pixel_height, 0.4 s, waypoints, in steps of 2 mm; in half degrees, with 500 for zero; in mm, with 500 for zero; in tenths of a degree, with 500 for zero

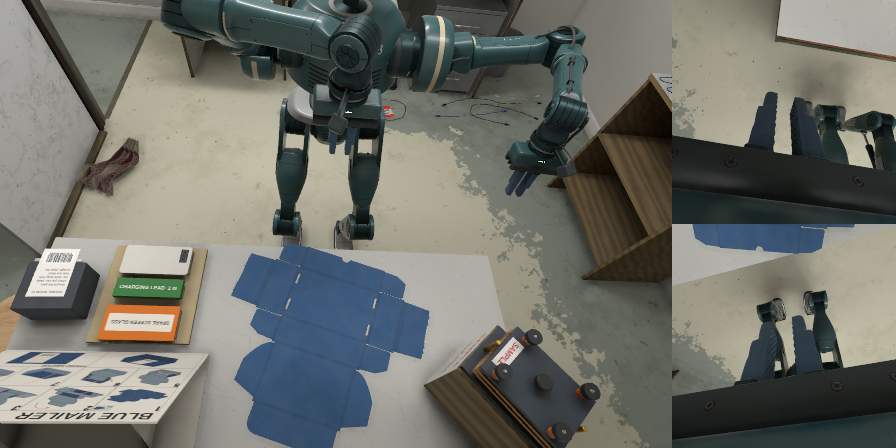R 61 521 493, 0 100 0, -100 0 0, 18. L 504 678 541, -3 98 -18, -100 -2 6, 15. Base. Camera 1687, 9 85 52, 99 -10 0

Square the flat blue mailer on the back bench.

R339146582500500500482 L498211485490505501485 B500500500
